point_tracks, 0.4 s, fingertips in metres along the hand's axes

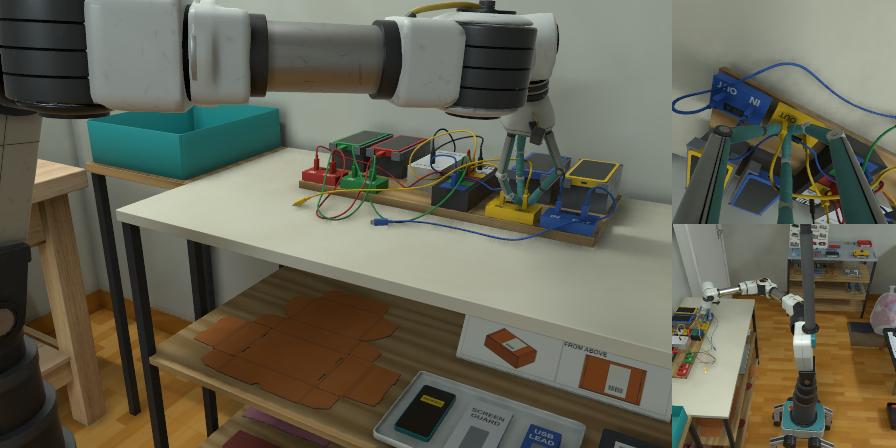R 342 -45 1070, 15 81 57, -81 -23 54, 2, tips 0 -10 197, 4 5 199, -2 5 197. Base. Camera 403, 0 -93 -36
0: (526.0, 139.2, 1.002)
1: (529.7, 199.3, 1.064)
2: (517.8, 196.8, 1.076)
3 thumb: (0.000, -0.010, 0.197)
4 index: (0.004, 0.005, 0.199)
5 middle: (-0.002, 0.005, 0.197)
base: (0.000, 0.000, 0.000)

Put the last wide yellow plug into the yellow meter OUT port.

0: (526.1, 146.3, 1.005)
1: (544.7, 209.8, 1.052)
2: (503.1, 200.4, 1.094)
3 thumb: (0.000, 0.023, 0.182)
4 index: (-0.037, -0.021, 0.171)
5 middle: (0.035, -0.020, 0.172)
